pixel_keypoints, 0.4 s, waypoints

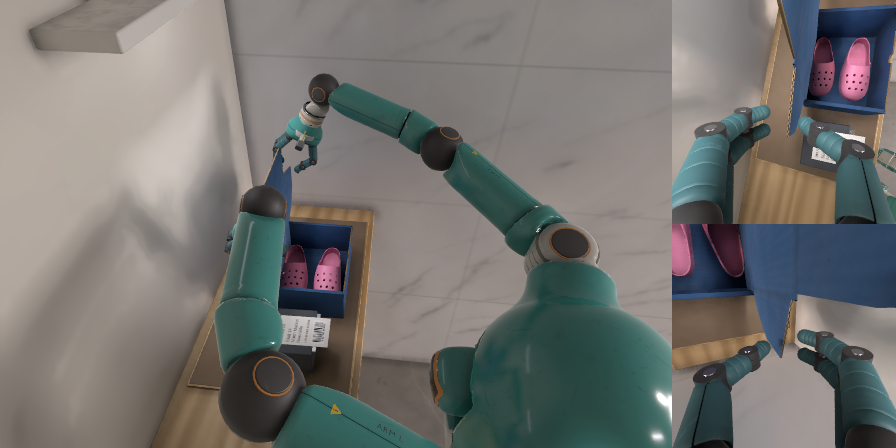R -122 -157 1162, -40 64 66, -91 -35 -22, 30, tips 0 -24 145, 12 23 147, -12 23 147. L -167 58 900, -23 35 91, 97 18 17, 30, tips 0 24 145, 12 -23 147, -12 -23 147. Base. Camera 901, 0 -76 -65

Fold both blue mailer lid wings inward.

R469380528461434525446425527t500500500i500500500m500500500 L428545549436572543410566542t500500500i500500500m500500500 B500500500
